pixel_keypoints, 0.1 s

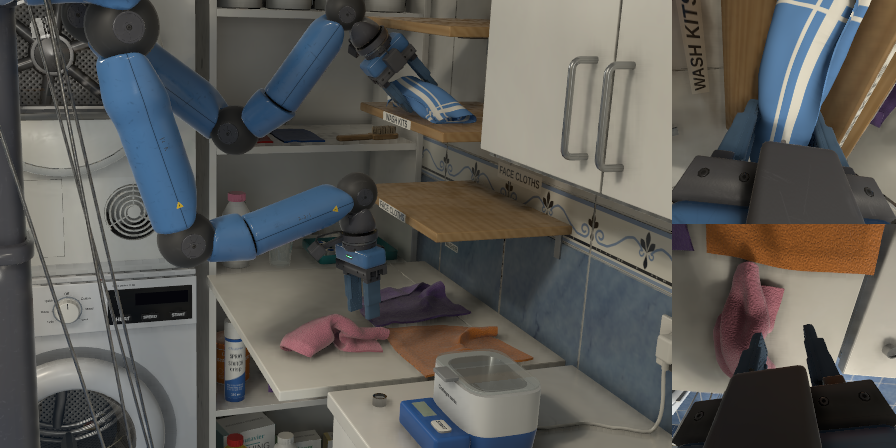R 52 157 1718, 7 95 29, 58 20 -79, 44. L 162 -255 1798, 65 65 40, -69 72 -5, 57. Base. Camera 677, 3 -97 -25

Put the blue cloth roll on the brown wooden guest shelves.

R523533500 L543242500568327500593289500 B500500500
